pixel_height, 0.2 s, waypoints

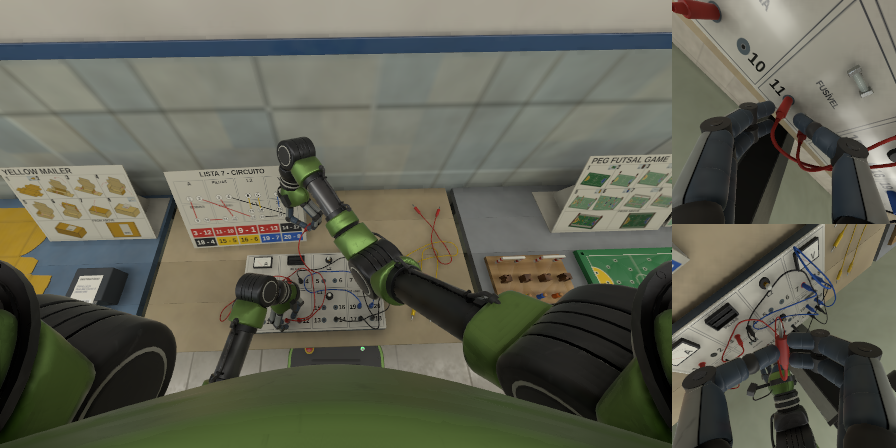R -79 696 353, 35 76 -54, 83 -52 -20, 7, tips 0 -13 128, 12 11 130, -12 11 130. L -145 833 113, -5 93 -36, 69 30 67, 20, tips 0 19 145, 12 -18 147, -12 -17 147. Base. Head 0 62. Camera 904, 0 88 47, 100 0 0

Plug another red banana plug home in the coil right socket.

R309228208500500500493t500503499i500497499m500497499 L284317105500500500499t500500500i500501499m500500500 B500500500
